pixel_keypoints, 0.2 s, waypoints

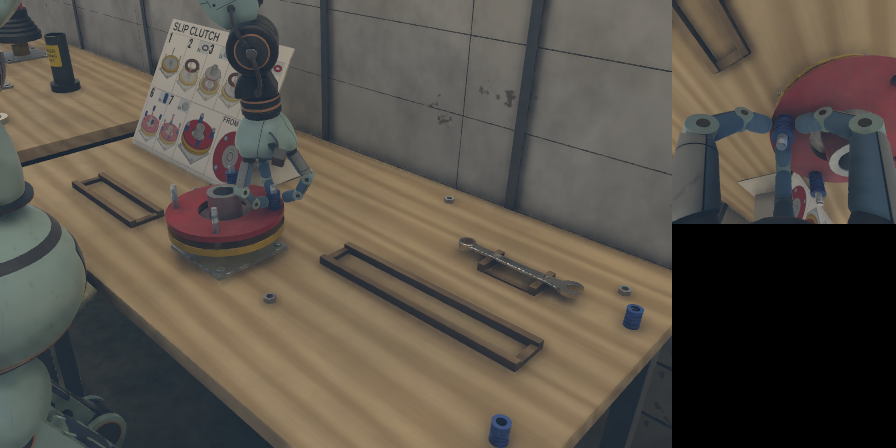R -100 -38 1015, 7 85 52, -98 -5 21, 28, tips 0 -23 132, 19 10 132, -19 10 132. Base. Camera 544, 0 -88 -48

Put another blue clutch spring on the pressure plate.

R428355497453460496421458497t500499501i500500500m499501500 B500500500
